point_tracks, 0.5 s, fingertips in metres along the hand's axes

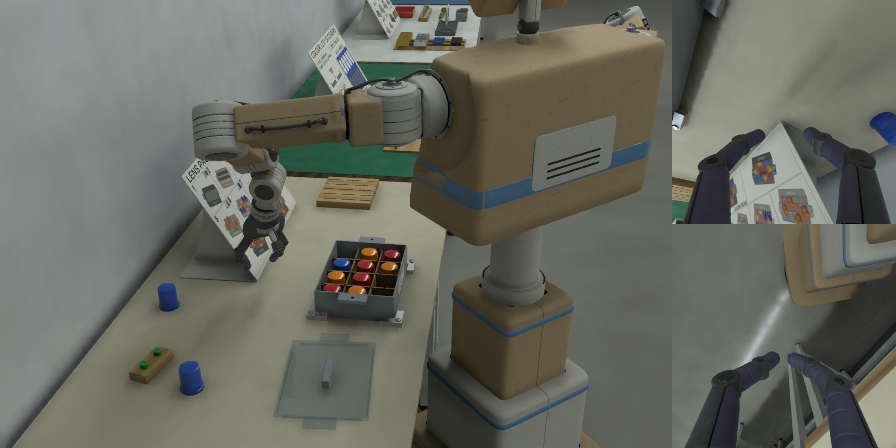R 519 -62 1891, 3 89 46, -95 17 -26, 8, tips 0 -13 146, 0 12 146. L -168 80 1692, -13 70 70, -88 24 -41, 44, tips 0 31 146, 0 -30 147. Base. Camera 933, -4 -89 -46
0: (548.3, 153.1, 1.836)
1: (548.6, 197.1, 1.894)
2: (538.6, 198.9, 1.887)
3 thumb: (0.000, -0.013, 0.146)
4 index: (0.000, 0.012, 0.146)
10: (263.1, 221.2, 1.608)
11: (246.2, 263.0, 1.679)
12: (272.8, 255.5, 1.705)
13 thumb: (0.000, 0.031, 0.146)
14 index: (0.000, -0.030, 0.147)
base: (0.000, 0.000, 0.000)

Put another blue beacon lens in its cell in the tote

0: (548.2, 153.1, 1.836)
1: (548.5, 197.1, 1.894)
2: (538.5, 198.9, 1.887)
4 index: (0.000, 0.012, 0.147)
10: (197.9, 234.6, 1.585)
11: (185.2, 273.1, 1.664)
12: (213.7, 266.5, 1.685)
